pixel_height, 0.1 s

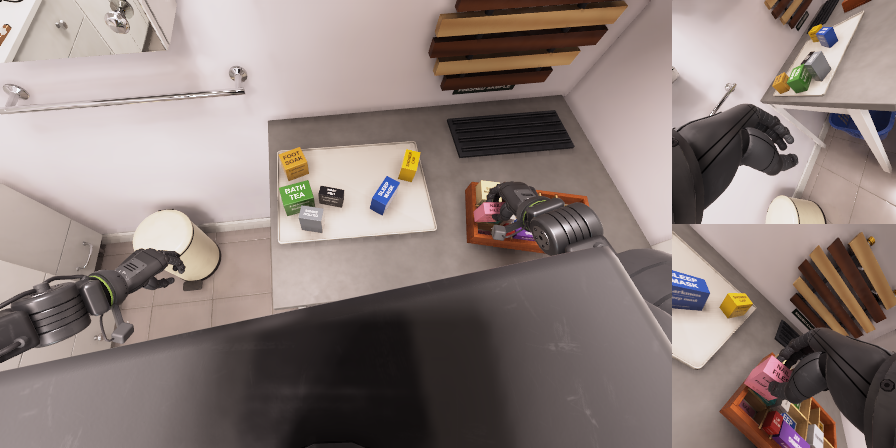R 352 576 296, 6 99 14, 1 -14 99, 22, tips 12 22 104, 20 57 105, 5 57 105, -9 35 47, -18 35 43. L -332 588 150, 4 99 10, -44 10 -89, 12, tips 13 -26 105, 20 -52 105, 6 -51 105, -9 -34 56, -18 -33 50. Base. Head -12 66. Camera 729, 0 91 41, 100 0 0

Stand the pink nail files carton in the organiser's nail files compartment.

R505214140501515497485t501510498i498494498m500495498r500500500l500500500 L173273141500500500499t500500500i500500500m500500499r500500500l500500500 B500500500 E500500
